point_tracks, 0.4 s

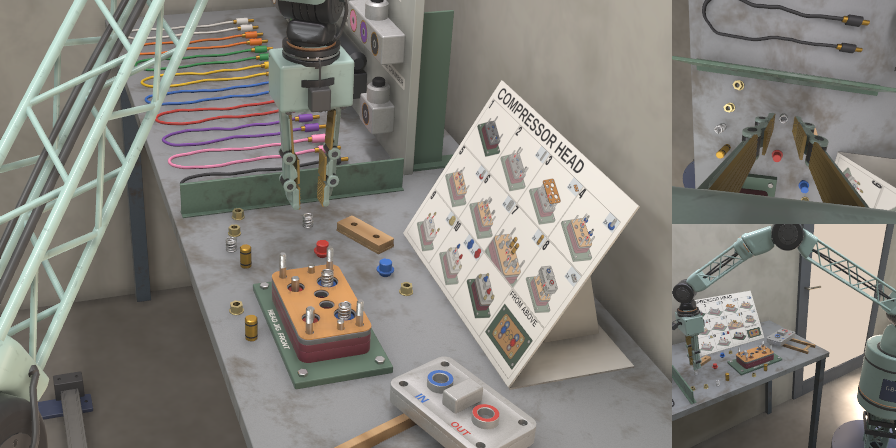R -45 -55 1807, -3 87 50, 96 -12 26, 37. Base. Camera 930, 3 -86 -50
0: (309.0, 124.1, 1.746)
1: (291.3, 192.0, 1.799)
2: (324.4, 188.0, 1.814)
base: (0.000, 0.000, 0.000)

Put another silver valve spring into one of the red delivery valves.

0: (309.0, 129.4, 1.751)
1: (291.4, 197.0, 1.804)
2: (324.4, 193.0, 1.819)
